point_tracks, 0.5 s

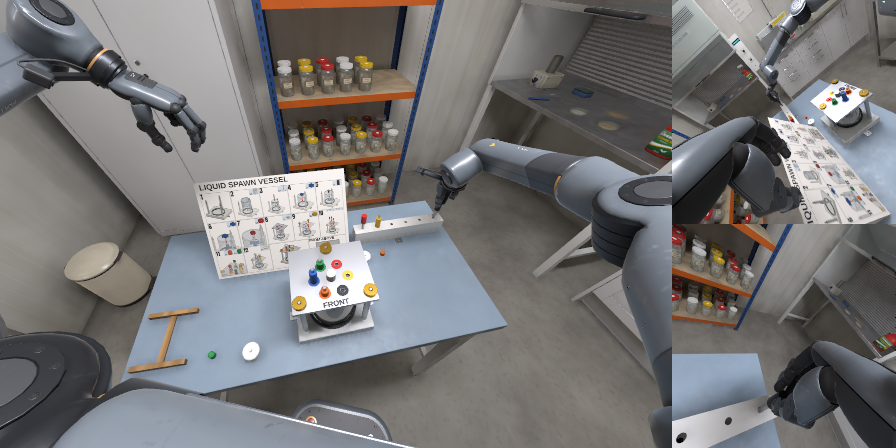R 344 -75 785, 0 67 74, 55 -62 56, 8, tips 17 34 124, 25 58 125, 6 60 125, -13 40 66. L -330 -169 501, 0 67 74, -99 13 -11, 40, tips 16 -18 123, 26 -75 125, 6 -75 125, -13 -40 67. Base. Head 10 48. Camera 671, 0 -67 -74
0: (451.8, 170.1, 0.696)
1: (437.2, 202.8, 0.777)
2: (439.9, 198.0, 0.793)
3: (0.017, 0.034, 0.124)
4: (0.025, 0.058, 0.125)
5: (0.006, 0.060, 0.125)
6: (-0.013, 0.040, 0.066)
10: (146.0, 80.1, 0.412)
11: (164.7, 144.6, 0.498)
12: (194.6, 142.1, 0.505)
13: (0.016, -0.018, 0.123)
14: (0.026, -0.075, 0.125)
15: (0.006, -0.075, 0.125)
16: (-0.013, -0.040, 0.067)
base: (0.000, 0.000, 0.000)
head: (0.179, 0.839)

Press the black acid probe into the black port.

0: (453.8, 165.6, 0.685)
1: (439.2, 198.5, 0.768)
2: (441.0, 195.2, 0.779)
3: (0.022, 0.069, 0.107)
4: (0.023, 0.040, 0.117)
5: (0.006, 0.042, 0.116)
6: (-0.013, 0.040, 0.060)
10: (146.0, 79.9, 0.412)
11: (164.6, 144.5, 0.498)
12: (194.7, 142.0, 0.504)
13: (0.017, -0.018, 0.123)
